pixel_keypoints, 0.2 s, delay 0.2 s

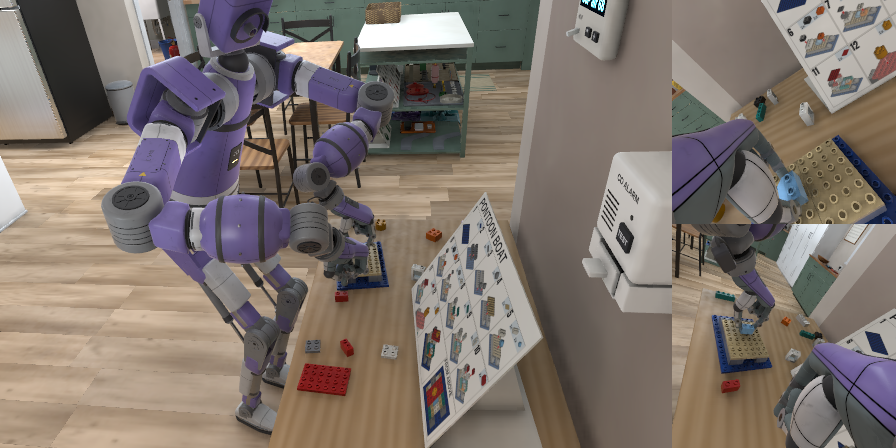R 18 119 1004, 2 82 57, 69 -42 59, 0, tips 21 44 80, 17 48 124, 6 43 74, -10 40 66. L 60 54 1236, 7 84 53, -100 8 0, 15, tips 15 -25 124, 16 -66 125, 7 -45 63, -11 -42 56. Base. Camera 761, -7 -85 -52

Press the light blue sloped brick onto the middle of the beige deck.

R507514500t500501501i500501501m500499500r500500500 L519472501519533501526531501t502483496i502517495m500500500r500499500 B500500500
